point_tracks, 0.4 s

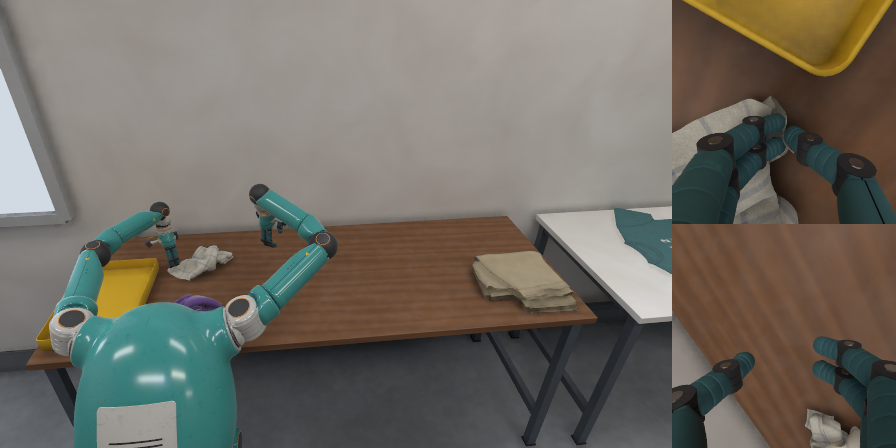R -229 49 1660, 13 64 76, -38 74 -56, 50, tips 0 -34 145, 12 33 147, -12 33 147. L -663 161 1773, 6 90 43, -52 -34 79, 0, tips 0 9 147, 12 -7 148, -12 -5 148. Base. Camera 1877, 0 -85 -52
0: (267.1, 215.2, 1.569)
1: (279.1, 229.0, 1.679)
2: (270.6, 242.7, 1.641)
3: (0.000, -0.034, 0.145)
4: (0.012, 0.033, 0.147)
5: (-0.012, 0.033, 0.147)
10: (165.7, 236.4, 1.722)
11: (171.9, 261.4, 1.781)
12: (173.0, 263.5, 1.766)
13: (0.000, 0.009, 0.147)
14: (0.012, -0.007, 0.148)
15: (-0.012, -0.005, 0.148)
base: (0.000, 0.000, 0.000)

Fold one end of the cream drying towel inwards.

0: (267.1, 215.2, 1.570)
1: (279.1, 228.9, 1.680)
2: (270.6, 242.7, 1.641)
10: (165.7, 236.7, 1.723)
11: (171.9, 261.8, 1.783)
12: (173.0, 263.8, 1.767)
13: (0.000, -0.018, 0.130)
14: (0.012, 0.014, 0.136)
15: (-0.012, 0.017, 0.136)
